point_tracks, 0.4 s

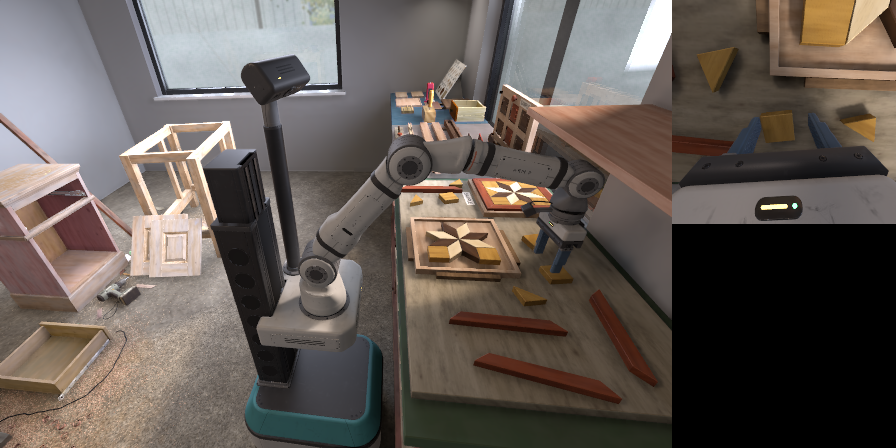R 545 89 831, 4 84 54, 1 -54 84, 68. Base. Camera 630, -5 -84 -54
0: (562.4, 217.9, 0.766)
1: (556.1, 268.7, 0.794)
2: (537.5, 247.1, 0.868)
base: (0.000, 0.000, 0.000)

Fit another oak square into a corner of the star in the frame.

0: (577.0, 220.8, 0.754)
1: (571.0, 272.2, 0.782)
2: (549.9, 250.0, 0.856)
